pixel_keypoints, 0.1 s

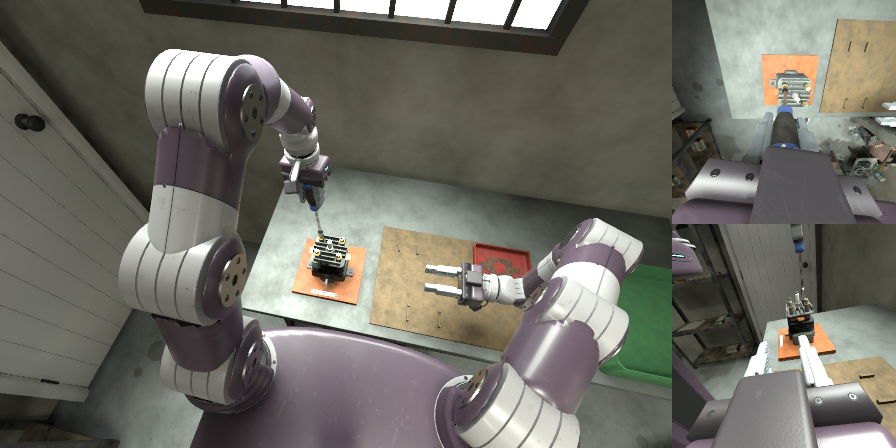R 237 138 793, -98 -13 18, 21 -82 53, 40. L -57 -62 739, 7 58 81, 93 25 -27, 31. Base. Camera 1718, 0 -55 -84

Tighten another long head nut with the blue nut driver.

R642591500 L472404498482462505475459494 B500500500
